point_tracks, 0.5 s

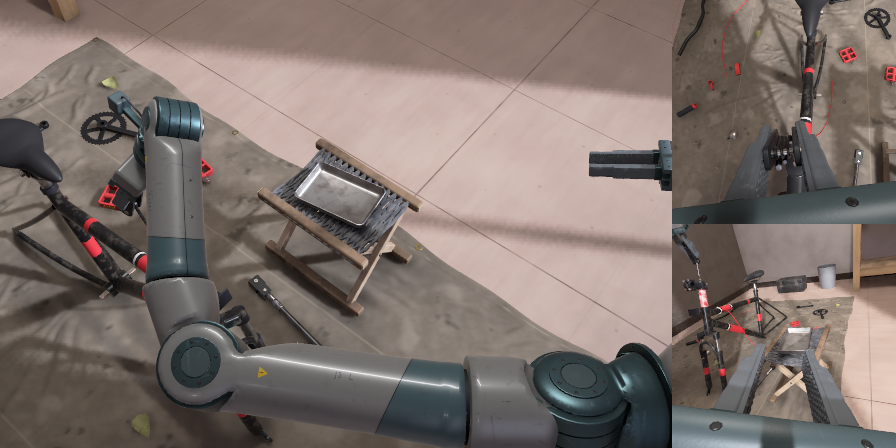R 526 -122 1335, -94 -4 34, 31 -53 79, 45. L -355 -51 1119, -50 34 80, 44 -70 56, 28. Camera 1596, 1 -58 -81
0: (659.8, 163.7, 1.294)
1: (594.4, 170.3, 1.309)
2: (594.4, 155.7, 1.360)
10: (145.2, 164.7, 1.023)
11: (135.2, 183.9, 1.133)
12: (117.7, 202.9, 1.106)

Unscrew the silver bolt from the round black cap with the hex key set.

0: (660.0, 163.7, 1.294)
1: (594.5, 170.3, 1.309)
2: (594.5, 155.7, 1.360)
10: (108.8, 190.4, 0.999)
11: (128.3, 191.4, 1.119)
12: (117.4, 196.8, 1.117)
